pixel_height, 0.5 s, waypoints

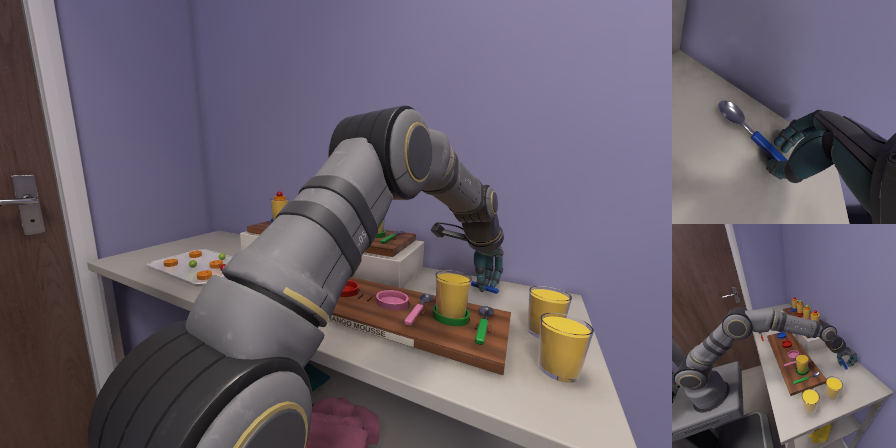R 324 271 630, 1 100 0, 78 -1 63, 20, tips 13 24 104, 20 56 105, 5 56 105. Base. Camera 283, 0 21 98, 100 0 0

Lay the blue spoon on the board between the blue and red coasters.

R485285010500499501494t500503500i500497500m500497500 B500500500
